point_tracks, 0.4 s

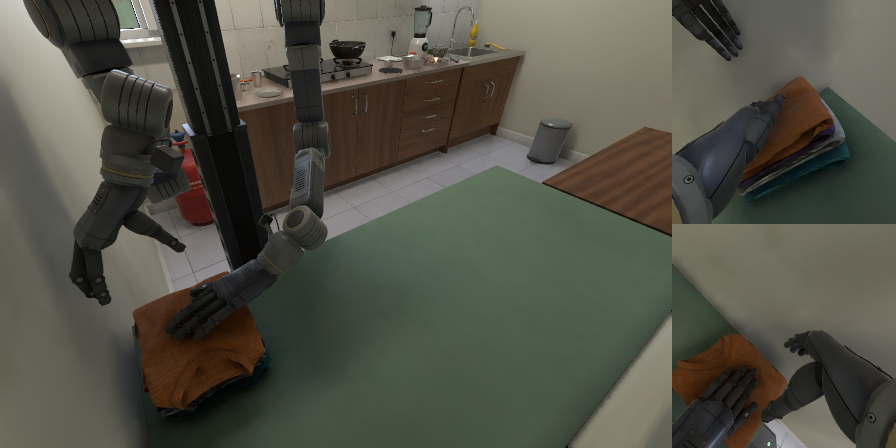R -293 69 463, 12 75 65, -65 55 -52, 96, tips 15 -13 123, 21 105 124, 4 106 126, -13 107 122, -28 105 102. L -214 186 606, -29 87 40, 76 -4 65, 27, tips 55 -104 75, 26 -139 103, 4 -153 102, -18 -145 97, -40 -123 85. Base. Camera 1354, -2 -79 -61
0: (90.9, 206.1, 0.385)
1: (176.5, 246.0, 0.493)
2: (100.9, 294.3, 0.433)
3: (0.015, -0.013, 0.123)
4: (0.021, 0.105, 0.124)
5: (0.004, 0.106, 0.126)
6: (-0.013, 0.107, 0.122)
7: (-0.028, 0.105, 0.102)
10: (237.0, 267.6, 0.558)
11: (238.5, 314.1, 0.621)
12: (215.0, 319.9, 0.590)
13: (0.055, -0.104, 0.075)
14: (0.026, -0.139, 0.103)
15: (0.004, -0.153, 0.102)
16: (-0.018, -0.145, 0.097)
17: (-0.040, -0.123, 0.085)
base: (0.000, 0.000, 0.000)

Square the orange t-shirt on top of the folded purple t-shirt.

0: (90.9, 206.1, 0.385)
1: (176.4, 246.1, 0.493)
2: (100.8, 294.4, 0.433)
7: (-0.029, 0.105, 0.102)
10: (237.3, 268.0, 0.560)
11: (239.1, 314.2, 0.623)
12: (215.0, 320.1, 0.592)
14: (0.027, -0.142, 0.099)
16: (-0.018, -0.145, 0.098)
17: (-0.040, -0.122, 0.086)
